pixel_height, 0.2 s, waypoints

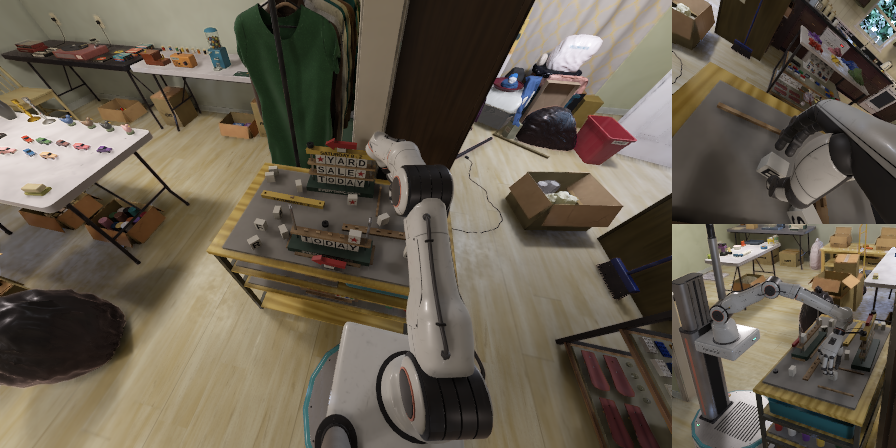R 288 724 670, 0 100 -1, 90 0 -43, 44, tips 22 33 176, 34 99 178, 9 100 177, -14 57 94, -31 56 84. Base. Head 13 52. Camera 799, 0 79 61, 100 0 0

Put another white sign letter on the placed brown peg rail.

R400206055500500500484t499508500i500488500m500489500r500500500l500500499 B500500500 E499500
